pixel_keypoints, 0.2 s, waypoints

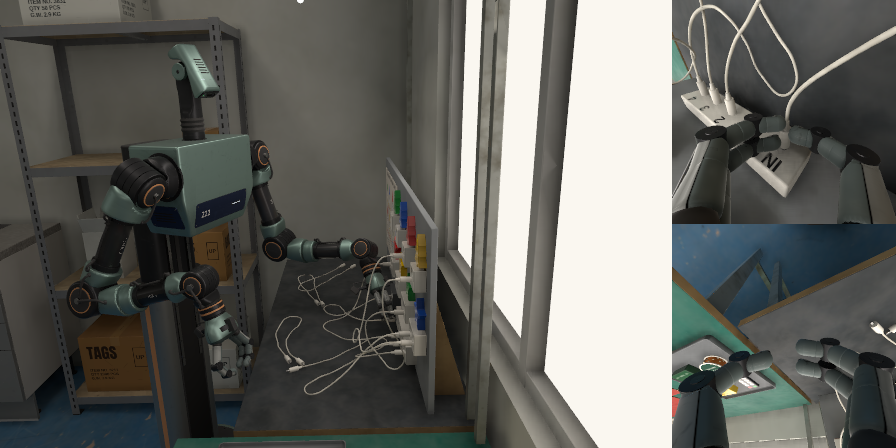R -231 352 1172, 37 92 10, 41 -26 87, 22, tips 0 -20 130, 12 19 130, -12 19 131. L 158 294 1493, 28 90 -34, 2 35 94, 4, tips 0 13 131, 12 -6 131, -12 -10 132. Base. Camera 740, -3 -96 -27

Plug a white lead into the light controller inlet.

R383650499397725497409710503t500500500i500500500m500500500 L542586500554641497555640503t500478483i500516489m500520487 B499499500
